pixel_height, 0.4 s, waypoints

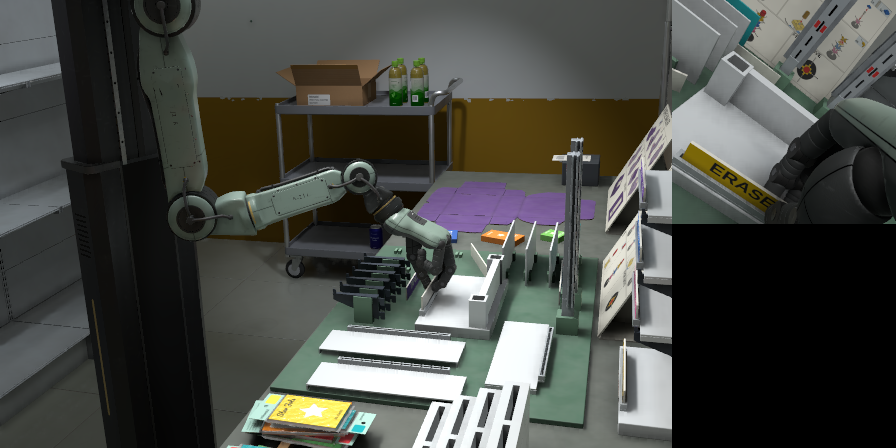R 167 639 1615, 7 100 -4, 94 -8 -33, 0, tips 19 47 148, 31 65 150, 7 65 149, -13 51 68. Base. Camera 705, -1 30 95, 100 5 0

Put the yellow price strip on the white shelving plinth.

R431283063502501498500t501510497i499495498m500496498r500500500 B500500500
